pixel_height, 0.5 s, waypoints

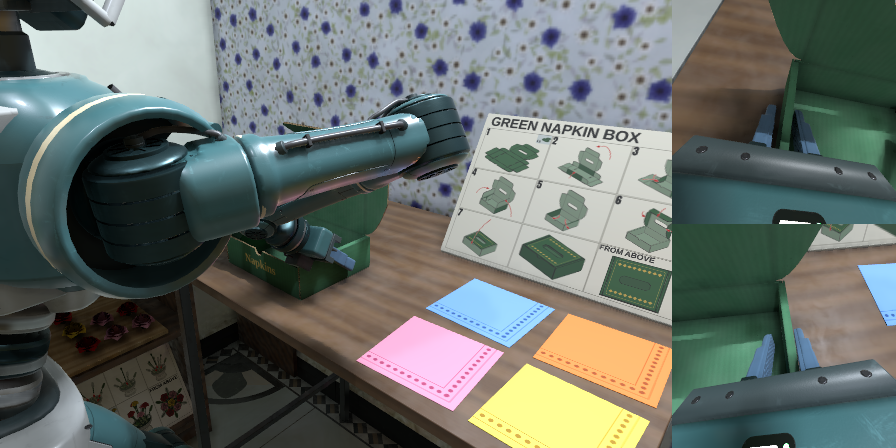R 4 389 794, 61 63 48, 72 -18 -68, 29. L -142 388 940, 53 64 56, 71 4 -71, 24. Base. Camera 421, 0 37 93, 100 1 0

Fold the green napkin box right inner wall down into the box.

R339257042501503517505 L270235025502499499500 B499500500
